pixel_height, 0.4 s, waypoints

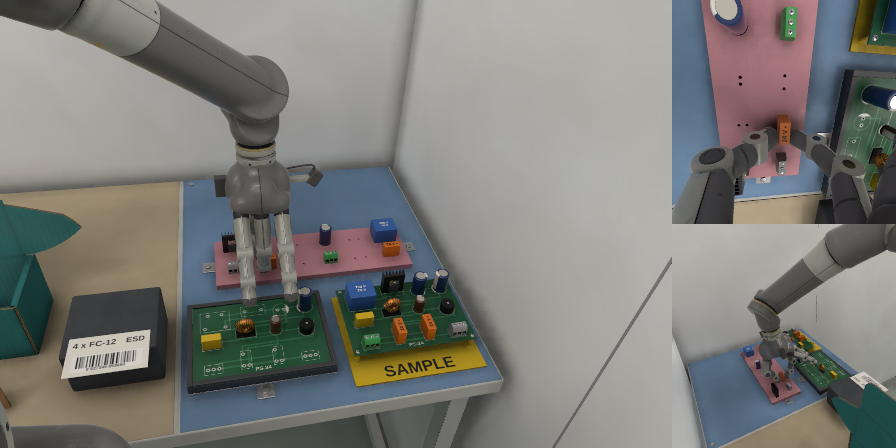R -90 593 645, 3 99 -13, 21 -14 -97, 10, tips 0 -18 176, 30 125 157, 0 15 179, -30 124 157. Base. Camera 633, 4 63 78, 100 -6 0

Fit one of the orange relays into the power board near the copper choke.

R261251048500500500490t500510496i500490508m500486493r500490508 B500500500
